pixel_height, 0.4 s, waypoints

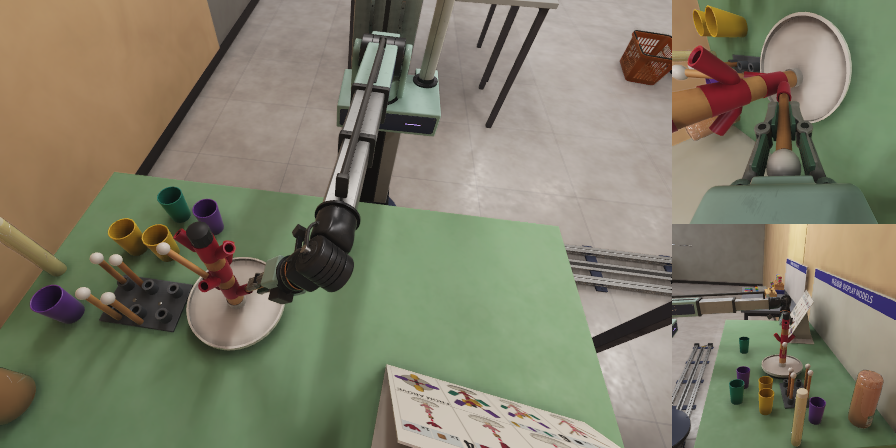R -150 646 295, -62 76 18, 77 64 -5, 13. Base. Camera 815, 2 82 58, 100 -2 0

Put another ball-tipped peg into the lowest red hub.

R257284170500500500524 B500500499
